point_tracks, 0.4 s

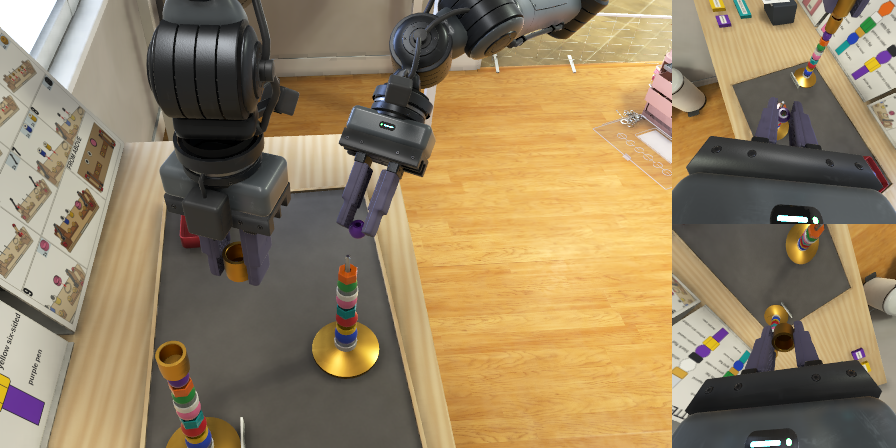R -91 36 602, 0 70 71, 95 22 -22, 29. L 26 -4 721, -35 94 -6, -90 -32 30, 20. Base. Camera 738, 0 -70 -71
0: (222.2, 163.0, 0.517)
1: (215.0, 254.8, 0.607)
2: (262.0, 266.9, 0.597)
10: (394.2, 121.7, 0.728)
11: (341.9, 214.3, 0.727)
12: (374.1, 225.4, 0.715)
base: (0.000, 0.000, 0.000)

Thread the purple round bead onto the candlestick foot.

0: (222.0, 162.6, 0.516)
1: (228.5, 258.1, 0.604)
2: (247.9, 263.1, 0.599)
10: (385.0, 137.9, 0.714)
11: (335.8, 233.8, 0.712)
12: (360.4, 242.6, 0.702)
